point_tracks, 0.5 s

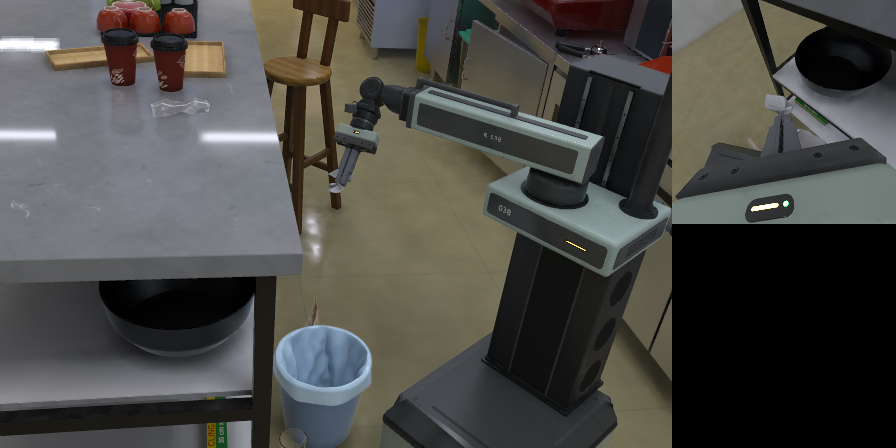R 15 -114 1894, -34 93 -15, -90 -28 33, 3. Camera 1787, 8 -85 -52
0: (356.2, 137.7, 1.912)
1: (344.6, 180.5, 1.890)
2: (336.6, 178.2, 1.898)

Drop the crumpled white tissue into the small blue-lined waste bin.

0: (354.3, 157.0, 1.943)
1: (343.1, 199.2, 1.919)
2: (334.4, 196.6, 1.927)
